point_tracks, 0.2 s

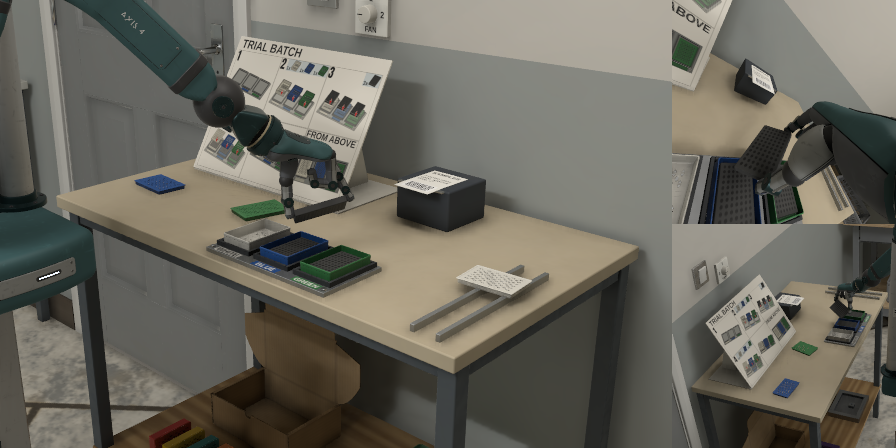R -26 -35 1460, 20 88 43, 95 -28 14, 58, tips 15 -2 125, 15 96 127, 6 45 63. Base. Camera 581, 0 -94 -35
0: (302.3, 131.3, 1.408)
1: (295.0, 207.8, 1.454)
2: (341.6, 194.0, 1.465)
3: (0.015, -0.002, 0.125)
4: (0.015, 0.096, 0.127)
5: (0.006, 0.045, 0.063)
base: (0.000, 0.000, 0.000)

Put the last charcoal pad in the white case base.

0: (283.7, 127.7, 1.430)
1: (282.7, 204.1, 1.467)
2: (318.6, 191.8, 1.484)
3: (0.015, 0.003, 0.126)
4: (0.015, 0.093, 0.127)
5: (0.006, 0.044, 0.063)
